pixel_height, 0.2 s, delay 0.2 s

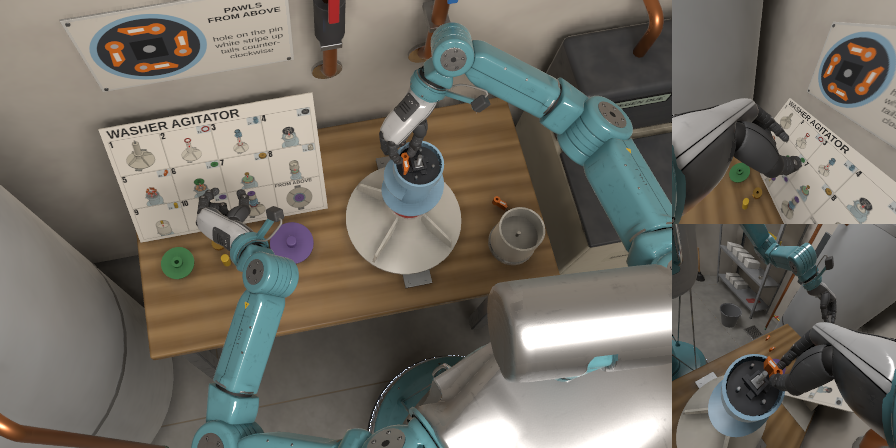R 126 1202 539, 11 98 -18, -86 0 -50, 2, tips 15 34 125, 16 58 126, 6 44 70. L -192 1220 470, 7 58 82, 100 0 -8, 18, tips 15 -24 124, 15 -70 126, 6 -43 74. Base. Camera 1541, 0 95 32, 100 0 0

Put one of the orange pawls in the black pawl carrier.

R403155330500500500498t501505499i501495499m500500500 L226193320500500500501t499501500i500500500m500500500 B500500500
